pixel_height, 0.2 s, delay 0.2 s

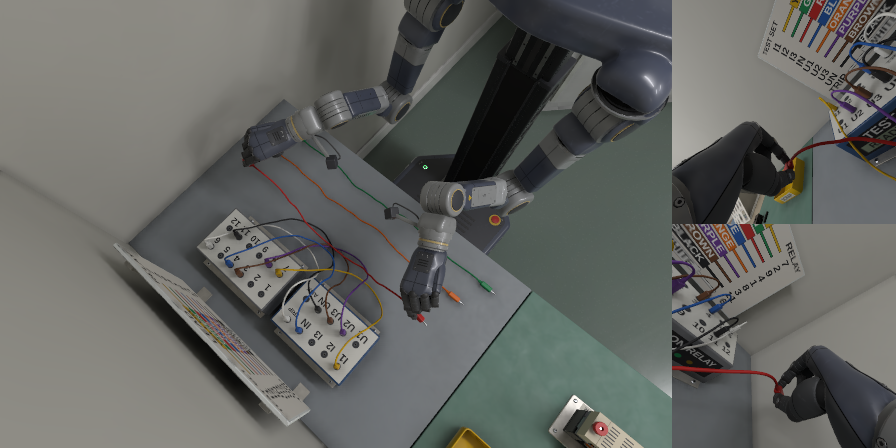R -246 913 486, -63 77 5, -68 -52 -53, 0, tips 15 36 124, 17 57 126, 7 45 62, -10 43 56, -22 42 51. L 122 913 133, 9 78 -61, 49 50 71, 0, tips 15 -36 125, 16 -57 125, 7 -45 63, -10 -43 56, -22 -42 51. Base. Camera 1082, -4 94 34, 100 5 0

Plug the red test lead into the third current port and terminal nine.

R249172196469508487499t503515495i502484494m500500500r500500500l501499500 L393312196511493531499t502484494i503516493m500500500r500500500l501501500 B500500500
